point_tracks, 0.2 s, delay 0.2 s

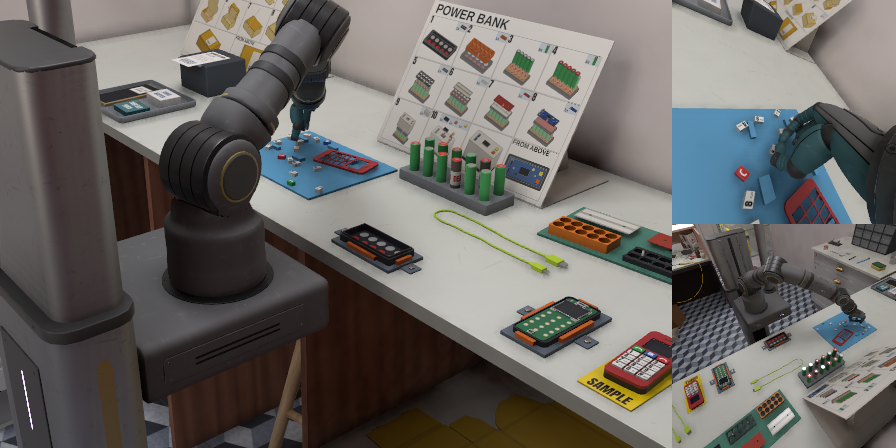R -78 -164 1741, -20 87 45, 16 -42 89, 0, tips 15 31 91, 16 45 92, 5 37 58. Base. Camera 640, 0 -90 -44
0: (306.1, 80.5, 1.687)
1: (293.8, 140.4, 1.732)
2: (295.9, 137.0, 1.749)
3: (0.015, 0.031, 0.091)
4: (0.016, 0.045, 0.092)
5: (0.005, 0.037, 0.058)
base: (0.000, 0.000, 0.000)

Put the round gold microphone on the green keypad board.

0: (312.2, 80.3, 1.670)
1: (299.6, 140.8, 1.716)
2: (302.2, 137.4, 1.733)
3: (0.015, 0.034, 0.089)
4: (0.017, 0.042, 0.090)
